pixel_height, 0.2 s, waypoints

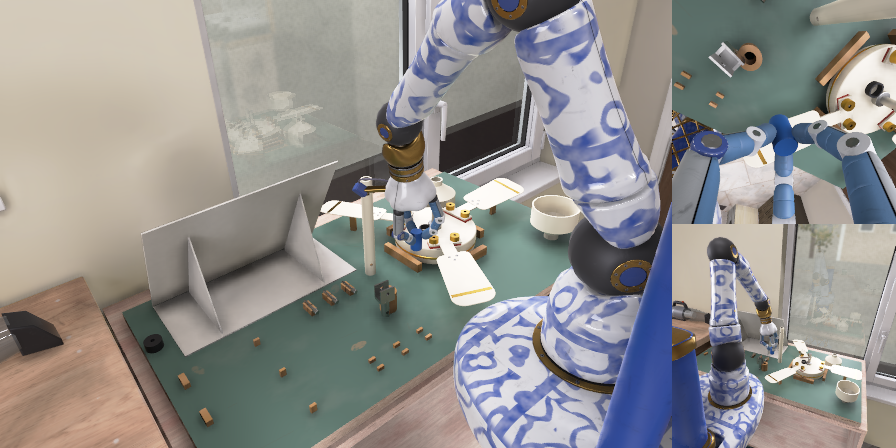R 115 534 824, 14 97 19, 66 -23 71, 17, tips 0 -17 145, 14 8 145, -14 8 145. Base. Camera 733, -4 52 85, 100 8 0

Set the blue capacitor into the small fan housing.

R415232199500500500485t500518490i476486484m523489486 B500455500
